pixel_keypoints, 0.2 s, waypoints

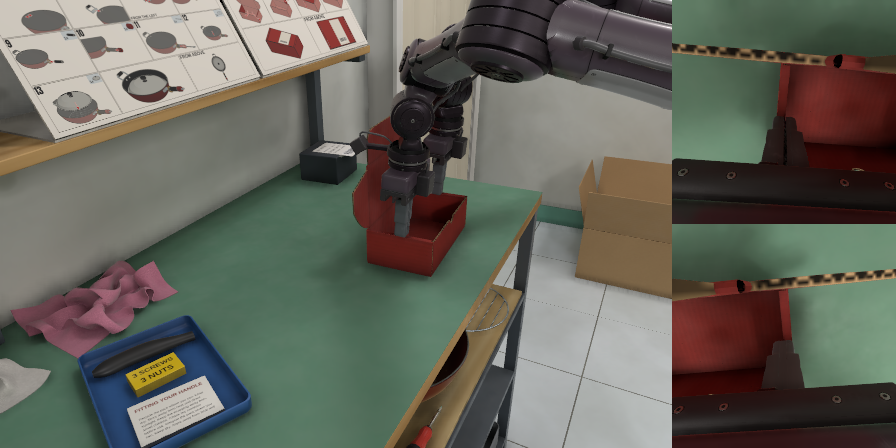R 210 -75 1094, -2 88 48, 47 -42 78, 0. L 117 8 937, -1 88 48, 46 -42 78, 1. Base. Camera 512, -5 -89 -44

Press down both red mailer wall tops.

R605363501598449499601442503 L569411500567500502561510497 B500500500
